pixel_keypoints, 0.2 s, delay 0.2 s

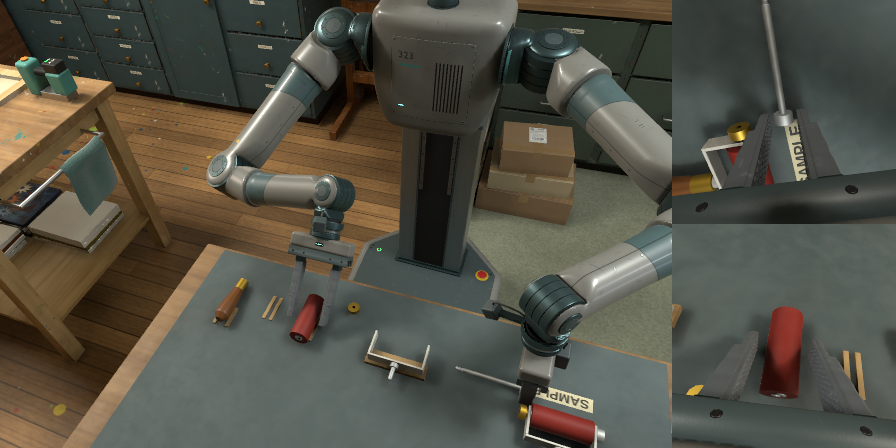R -59 190 1038, -21 98 3, -93 -21 29, 60. L 349 301 910, 13 70 70, 41 -68 61, 30. Camera 915, -7 -69 -72

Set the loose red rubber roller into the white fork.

R483551500 L699692499691736489688751509
